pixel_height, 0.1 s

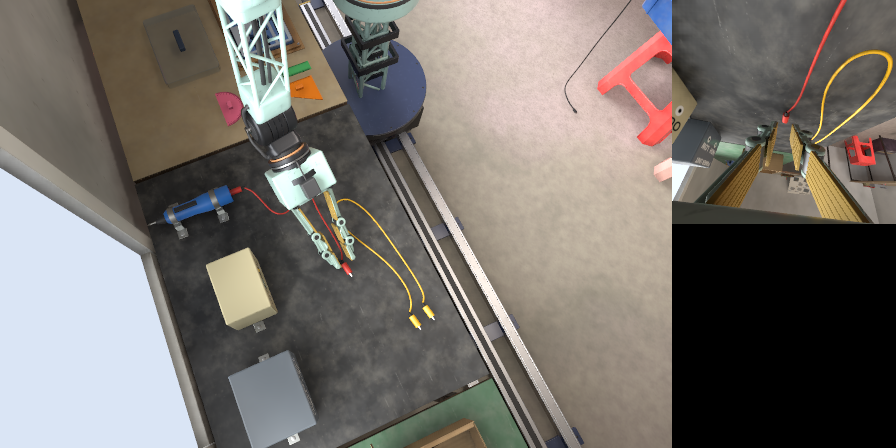R 5 988 272, 42 64 -64, 84 0 54, 26. Camera 1045, 0 94 33, 100 0 0

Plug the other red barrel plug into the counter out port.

R341257040500501500500
